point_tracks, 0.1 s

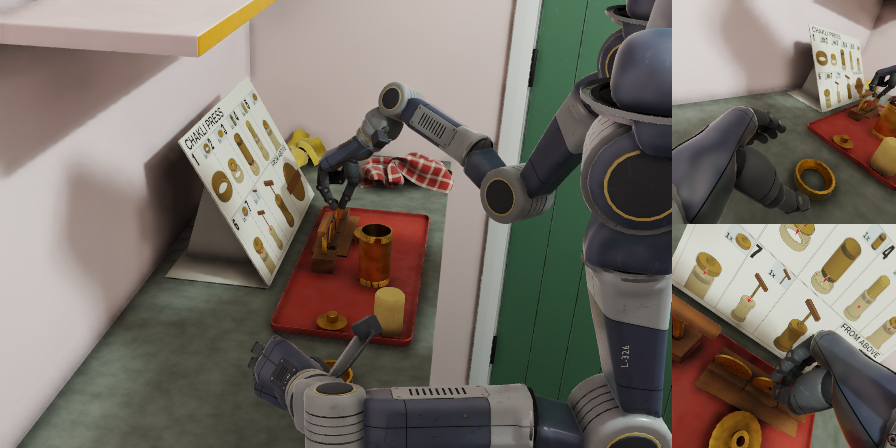R 3 -43 1543, -3 90 43, -99 -10 14, 0, tips 15 38 124, 24 52 125, 6 52 125, -10 40 65, -21 39 59. L -38 192 1059, 24 23 94, 84 44 -33, 85, tips 15 3 124, 21 -97 126, 4 -97 125, -13 -97 122, -28 -98 106. Base. Camera 1511, 3 -90 -44
0: (337.9, 143.9, 1.491)
1: (341.3, 201.8, 1.542)
2: (331.3, 200.9, 1.545)
3: (0.015, 0.038, 0.124)
4: (0.024, 0.052, 0.125)
5: (0.006, 0.052, 0.125)
6: (-0.010, 0.040, 0.065)
7: (-0.021, 0.039, 0.059)
10: (279.5, 358.8, 0.946)
11: (339.5, 385.0, 1.042)
12: (275.5, 345.9, 1.077)
13: (0.015, 0.003, 0.124)
14: (0.021, -0.097, 0.126)
15: (0.004, -0.097, 0.125)
16: (-0.013, -0.097, 0.122)
17: (-0.028, -0.098, 0.106)
base: (0.000, 0.000, 0.000)

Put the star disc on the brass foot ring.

0: (338.1, 135.8, 1.484)
1: (341.5, 194.3, 1.535)
2: (331.4, 193.4, 1.538)
3: (0.017, 0.054, 0.117)
4: (0.021, 0.044, 0.122)
5: (0.006, 0.045, 0.121)
6: (-0.010, 0.040, 0.062)
7: (-0.020, 0.039, 0.056)
10: (279.8, 358.8, 0.946)
11: (339.6, 385.0, 1.042)
12: (275.6, 345.9, 1.076)
14: (0.021, -0.096, 0.126)
